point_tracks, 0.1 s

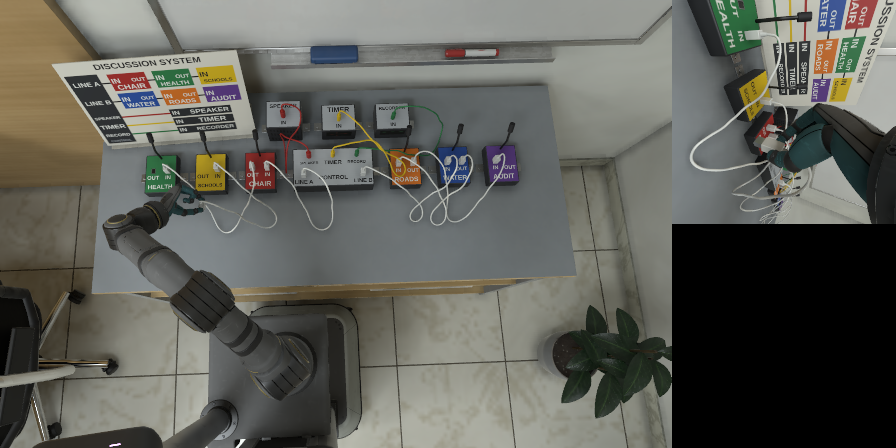R -336 -50 1181, 67 18 72, 1 -97 23, 6, tips 14 25 104, 13 50 105, 5 37 55. Base. Camera 1280, 2 -23 -97
0: (153.1, 191.9, 1.095)
1: (198.5, 207.9, 1.178)
2: (199.3, 197.8, 1.184)
3: (0.014, 0.025, 0.104)
4: (0.013, 0.050, 0.105)
5: (0.005, 0.037, 0.055)
base: (0.000, 0.000, 0.000)

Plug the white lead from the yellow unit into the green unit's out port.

0: (152.7, 191.8, 1.095)
1: (198.3, 206.6, 1.180)
2: (198.9, 198.8, 1.184)
3: (0.014, 0.030, 0.103)
4: (0.013, 0.046, 0.104)
base: (-0.001, 0.053, -0.001)
